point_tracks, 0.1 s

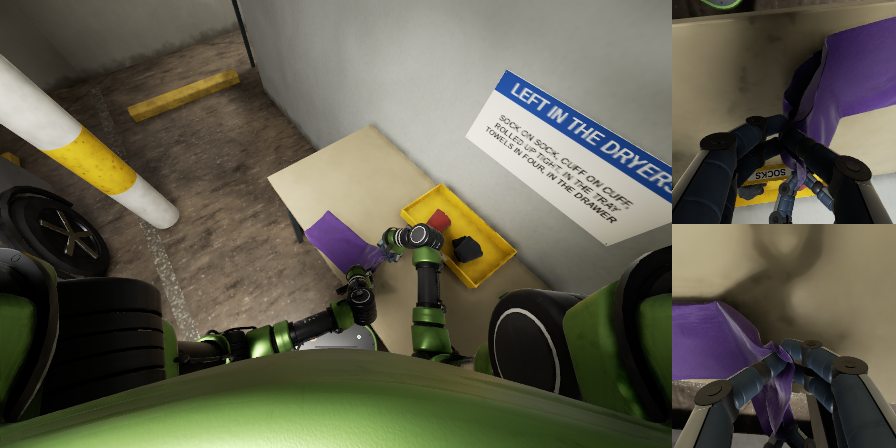R 190 115 910, -7 51 86, 76 59 -29, 0, tips 0 -6 145, 12 6 147, -12 5 145. L 108 187 874, 31 14 94, -44 -86 27, 0, tips 0 6 146, 12 -6 147, -12 -6 147. Base. Head 0 63. Camera 1814, 0 -45 -89
0: (394.6, 239.1, 0.807)
1: (383.6, 252.1, 0.913)
2: (387.9, 255.4, 0.907)
3: (0.000, -0.006, 0.145)
4: (0.012, 0.006, 0.147)
5: (-0.012, 0.005, 0.145)
10: (357.6, 277.6, 0.761)
11: (363.7, 272.6, 0.877)
12: (366.4, 277.7, 0.871)
13: (0.000, 0.006, 0.146)
14: (0.012, -0.006, 0.147)
15: (-0.012, -0.006, 0.147)
base: (0.000, 0.000, 0.000)
head: (0.000, 1.100)

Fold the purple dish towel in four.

0: (390.3, 232.6, 0.802)
1: (379.6, 246.4, 0.907)
2: (384.0, 249.7, 0.902)
3: (0.000, 0.017, 0.132)
4: (0.012, -0.013, 0.137)
5: (-0.012, -0.010, 0.138)
10: (352.5, 271.4, 0.754)
11: (359.3, 267.0, 0.870)
12: (361.9, 272.1, 0.865)
13: (0.000, -0.019, 0.131)
14: (0.012, 0.013, 0.137)
15: (-0.012, 0.013, 0.137)
head: (0.001, 1.099)
